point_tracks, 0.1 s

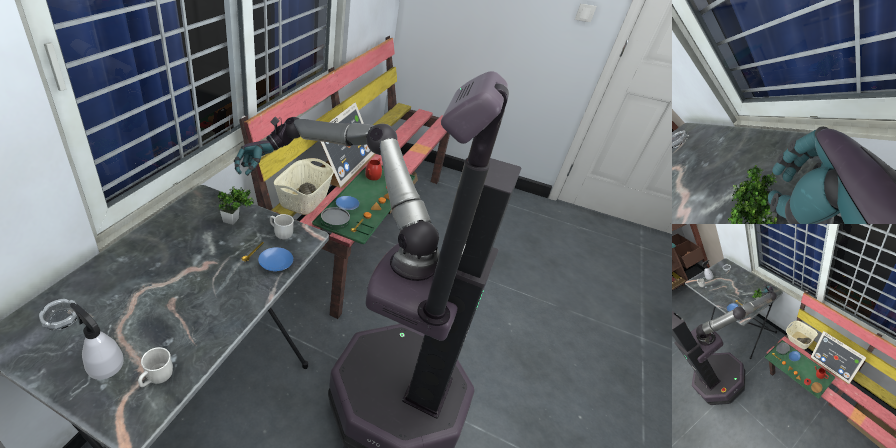R -323 -187 1613, -31 92 -24, -94 -25 25, 17, tips 15 31 124, 23 63 126, 6 63 126, -10 40 66, -21 39 59. Base. Camera 1771, 7 -78 -62
0: (254.7, 139.6, 1.642)
1: (247.4, 170.8, 1.608)
2: (238.0, 168.5, 1.617)
3: (0.015, 0.031, 0.124)
4: (0.023, 0.063, 0.126)
5: (0.006, 0.063, 0.126)
6: (-0.010, 0.040, 0.066)
7: (-0.021, 0.039, 0.059)
base: (0.000, 0.000, 0.000)

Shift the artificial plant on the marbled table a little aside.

0: (256.5, 153.9, 1.715)
1: (247.8, 180.9, 1.659)
2: (238.4, 178.5, 1.668)
4: (0.023, 0.064, 0.126)
5: (0.006, 0.063, 0.125)
